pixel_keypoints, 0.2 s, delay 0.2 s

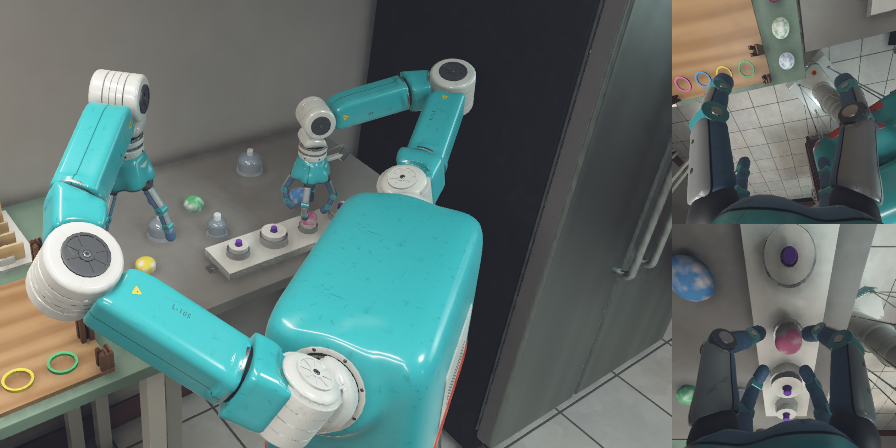R -61 -39 1718, -9 82 57, -13 56 -82, 57, tips 0 -35 123, 34 0 123, 0 35 124, -34 0 123. L -321 -3 1224, -9 82 57, 33 -51 79, 126, tips 0 73 123, 73 0 123, 0 -73 123, -73 0 123. Base. Camera 1023, 10 -82 -57

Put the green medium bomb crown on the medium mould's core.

R440379503442435507433468498t500491500i510500500m500509500r491500500 L288395500 B500500500
